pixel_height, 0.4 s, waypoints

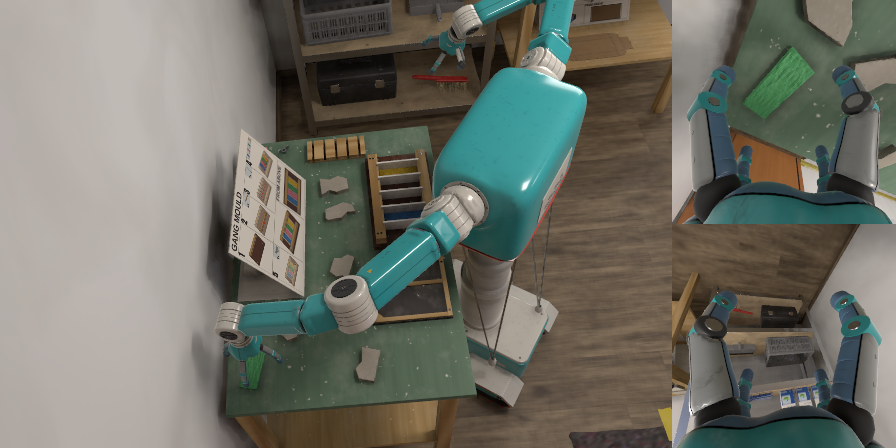R 204 1366 1581, -28 89 37, -80 -42 42, 123, tips 0 -68 124, 68 0 124, 0 68 123, -68 0 124. L -365 1445 597, 0 100 1, 17 -1 99, 126, tips 0 70 123, 69 0 123, 0 -70 123, -70 0 123. Base. Camera 1509, -9 82 56, 99 11 0

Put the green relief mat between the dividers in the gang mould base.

R441054142500500500499i500500500m500500500r501500501 L254360033500500500500t500499500i500500500m500500500r500500500
